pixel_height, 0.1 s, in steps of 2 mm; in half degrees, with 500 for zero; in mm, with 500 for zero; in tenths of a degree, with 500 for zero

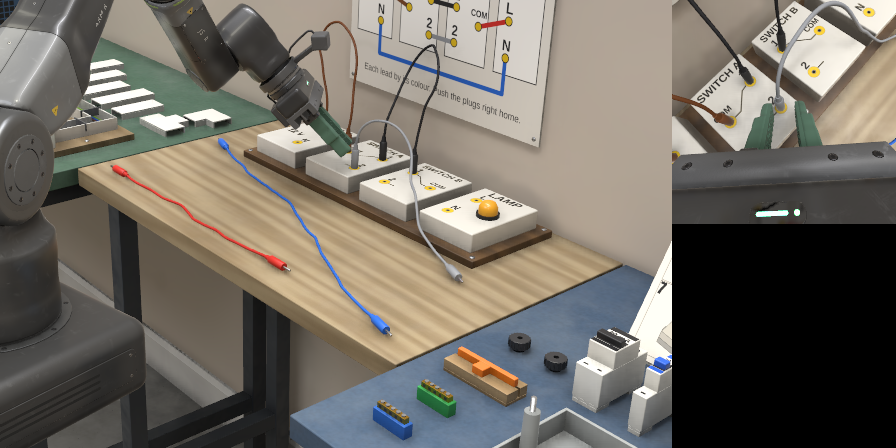R 26 590 1595, 68 73 -5, -7 0 -100, 23. Base. Camera 1473, 1 41 91, 100 -3 0

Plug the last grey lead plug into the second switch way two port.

R340133455502508511500 B500500500
